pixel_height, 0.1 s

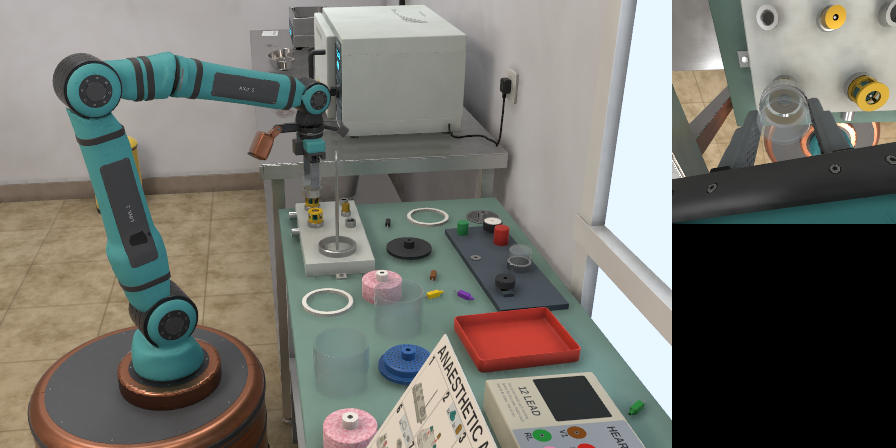R -71 733 1899, 0 100 0, 30 0 -95, 50. Base. Camera 849, 0 41 91, 100 1 0

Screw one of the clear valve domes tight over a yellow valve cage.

R311186097500500500497 B500500500
